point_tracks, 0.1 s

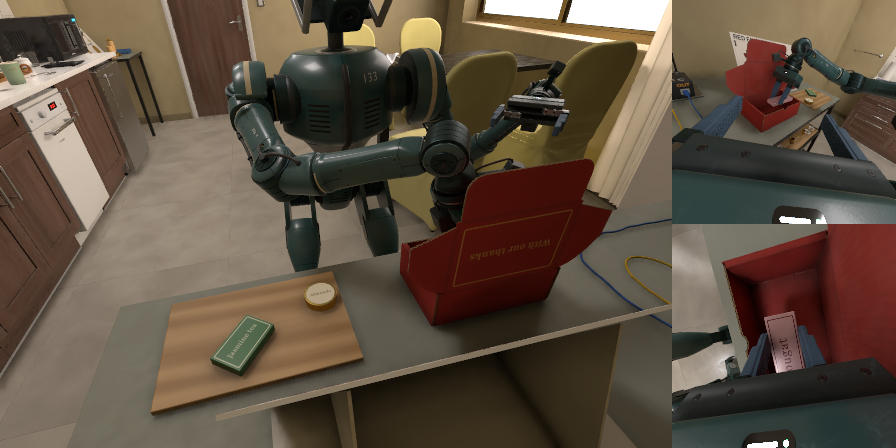R 236 42 588, 41 70 59, 23 55 -80, 39. L 399 -210 716, -57 54 -62, -81 -29 50, 110. Base. Camera 1241, -4 -82 -56
0: (457.3, 195.9, 0.517)
1: (461.5, 237.4, 0.612)
2: (480.4, 257.8, 0.564)
10: (534.9, 105.9, 0.790)
11: (491.1, 119.9, 0.748)
12: (558.3, 128.8, 0.683)
base: (0.000, 0.000, 0.000)

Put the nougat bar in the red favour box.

0: (455.6, 215.1, 0.533)
1: (461.6, 254.6, 0.623)
2: (476.4, 271.7, 0.584)
10: (534.9, 105.9, 0.790)
11: (491.1, 119.9, 0.748)
12: (558.3, 128.9, 0.683)
